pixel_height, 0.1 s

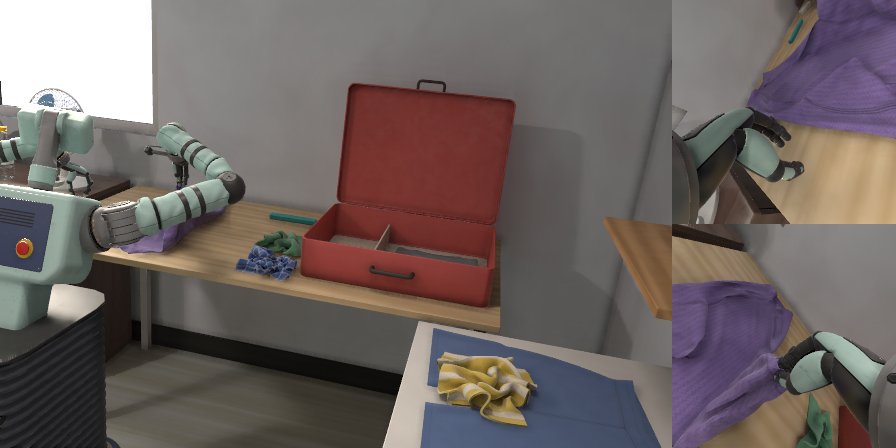R -467 545 1961, 1 100 0, 14 0 99, 0, tips 12 38 102, 17 45 105, 4 45 104. L -832 622 2049, 1 100 0, -71 0 -70, 33, tips 12 -17 104, 18 -62 105, 3 -62 105. Base. Camera 748, 2 31 95, 100 -8 0

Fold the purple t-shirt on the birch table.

R173181209501497501500t504521489i499482491m500492496 L070190125500490501501t500500500i500500500m500500500 B500500500
